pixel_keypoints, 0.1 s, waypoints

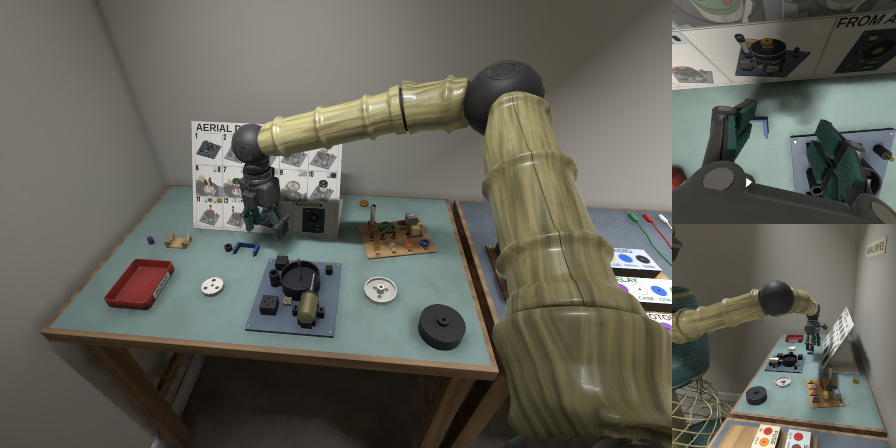R -178 8 856, 0 77 63, 89 29 -36, 76. Base. Head -28 39. Camera 1444, 0 -77 -63

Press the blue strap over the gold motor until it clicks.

R421445505415496503442510507 B501500500 E502499
